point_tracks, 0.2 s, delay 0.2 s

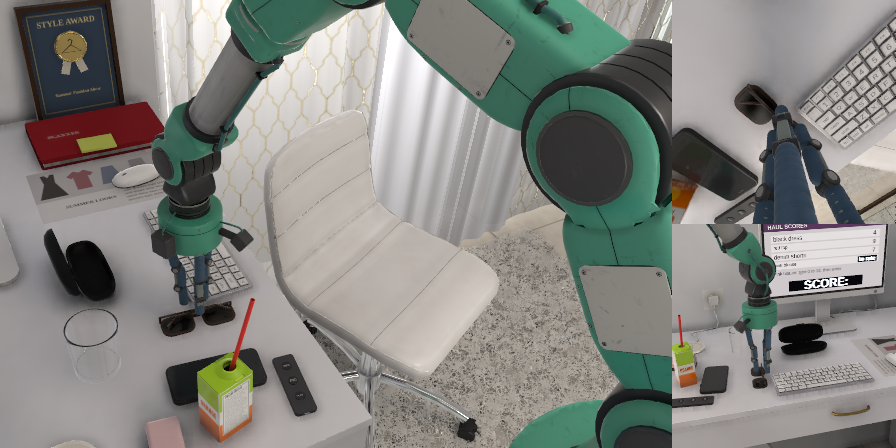R -241 129 1258, -7 78 62, -43 -58 69, 26. Camera 1720, 8 -78 -62
0: (191.4, 244.4, 1.183)
1: (198.7, 306.6, 1.242)
2: (190.8, 289.2, 1.273)

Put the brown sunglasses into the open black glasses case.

0: (191.7, 254.0, 1.196)
1: (198.3, 315.1, 1.254)
2: (190.5, 297.5, 1.286)
